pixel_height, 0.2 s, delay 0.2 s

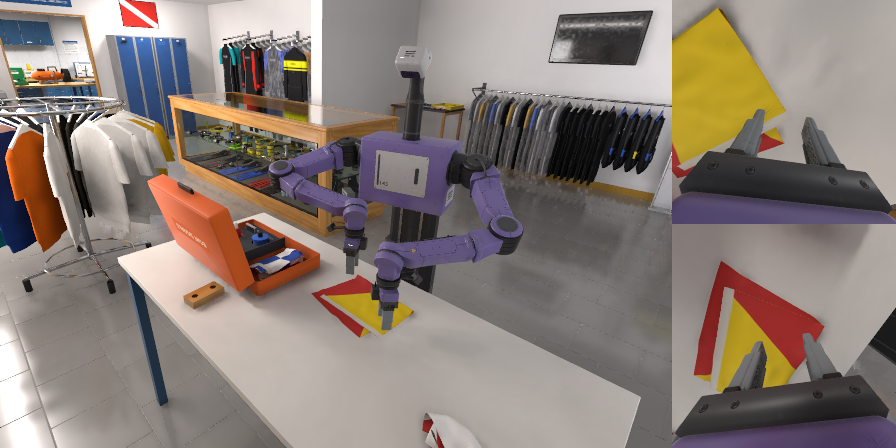R 73 686 1156, -1 100 -2, 28 2 96, 52. L 161 718 909, 0 100 0, 5 0 -100, 53. Base. Camera 776, 1 41 91, 100 -2 0

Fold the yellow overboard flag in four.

R345272091502469499503 L386319058500477500503 B500500500
